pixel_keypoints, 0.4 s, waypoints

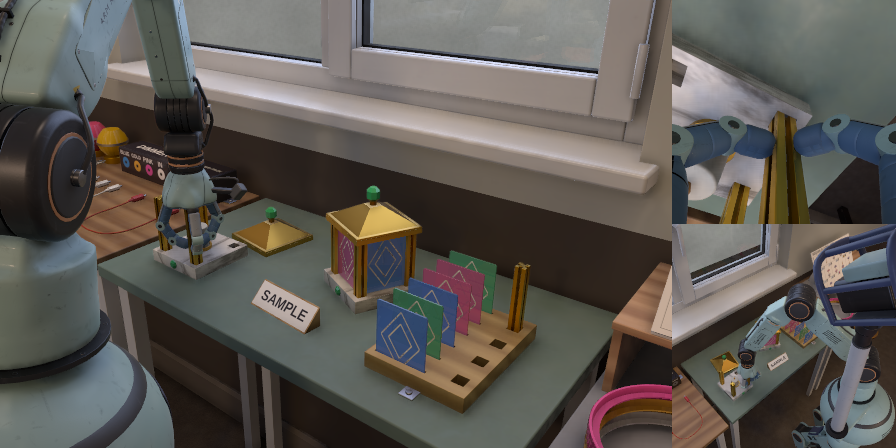R -252 44 1130, 0 92 40, -65 30 -70, 16, tips 0 -15 131, 14 8 132, -15 8 132. Base. Camera 547, -1 -91 -41

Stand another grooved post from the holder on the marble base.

R353447502364539498355543507t500503498i489497494m511496493
